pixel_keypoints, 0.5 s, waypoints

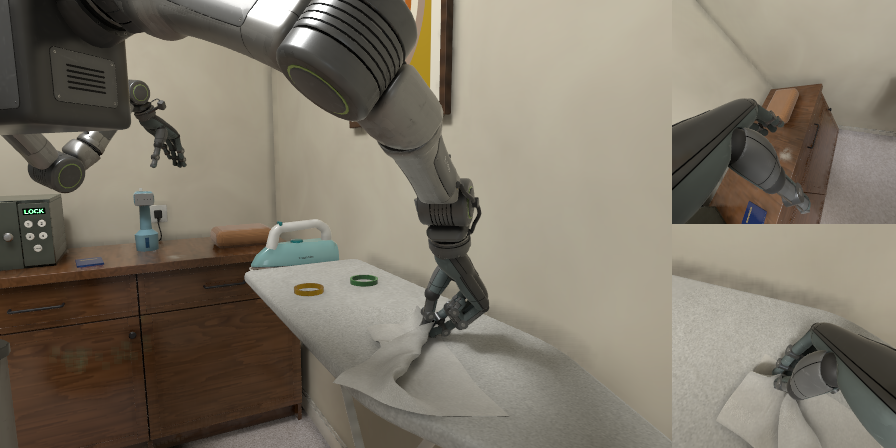R 172 180 802, -44 83 34, 89 35 28, 0, tips 18 47 149, 28 61 149, 8 62 151, -12 51 67, -26 50 61. L -561 -204 1495, 1 99 15, -36 14 -92, 114, tips 18 13 147, 25 -124 148, 5 -124 149, -15 -125 145, -33 -123 122. Camera 1205, -1 -99 -15

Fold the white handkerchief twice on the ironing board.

R634563501584636493613650507t500479499i499525501m500523499r500498508l501498507 L331353500318408500346408500
